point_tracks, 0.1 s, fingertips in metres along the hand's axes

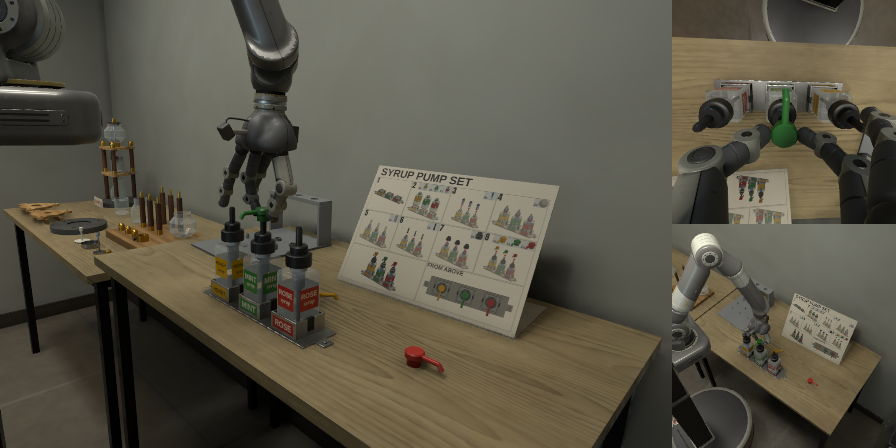R -134 -32 845, -9 96 25, -69 -24 68, 29, tips 0 -27 175, 30 96 176, 0 25 178, -30 103 173. Base. Camera 381, 3 -97 -23
0: (267.1, 141.3, 0.815)
1: (271.4, 208.7, 0.828)
2: (256.2, 203.1, 0.862)
3 thumb: (0.000, -0.027, 0.175)
4 index: (0.030, 0.096, 0.176)
5 middle: (0.000, 0.025, 0.178)
6 ring: (-0.030, 0.103, 0.173)
base: (0.000, 0.000, 0.000)

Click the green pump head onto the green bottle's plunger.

0: (267.1, 141.3, 0.815)
1: (272.4, 209.1, 0.826)
2: (255.3, 202.8, 0.864)
3 thumb: (0.000, -0.031, 0.175)
5 middle: (0.000, 0.028, 0.178)
6 ring: (-0.030, 0.103, 0.174)
